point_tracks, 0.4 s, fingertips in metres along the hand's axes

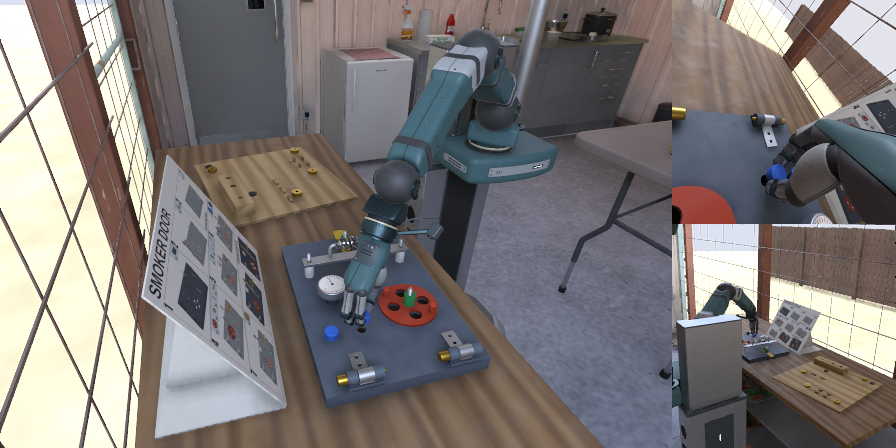R 48 158 721, -1 85 53, -57 43 -70, 18, tips 15 31 125, 24 64 125, 6 64 125. Base. Camera 581, 1 -85 -53
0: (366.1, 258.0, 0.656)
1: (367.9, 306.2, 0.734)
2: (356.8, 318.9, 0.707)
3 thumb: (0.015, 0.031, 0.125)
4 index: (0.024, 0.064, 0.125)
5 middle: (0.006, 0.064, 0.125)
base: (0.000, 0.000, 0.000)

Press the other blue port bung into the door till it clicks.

0: (366.6, 259.4, 0.658)
1: (366.3, 310.2, 0.729)
2: (359.6, 317.8, 0.713)
3 thumb: (0.016, 0.044, 0.122)
4 index: (0.023, 0.059, 0.124)
5 middle: (0.006, 0.057, 0.123)
